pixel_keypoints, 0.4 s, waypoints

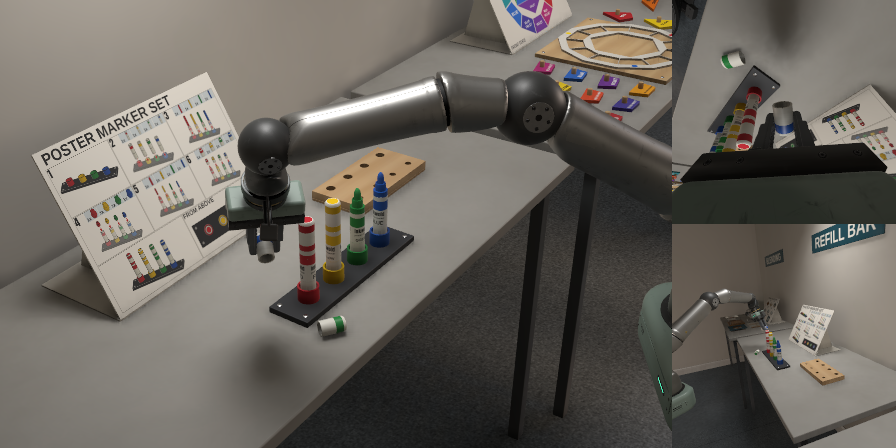R -110 31 1472, -7 61 79, -98 10 -17, 25. Base. Camera 1712, -1 -86 -51

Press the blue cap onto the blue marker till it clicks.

R481387507476418519463420522 B500500500
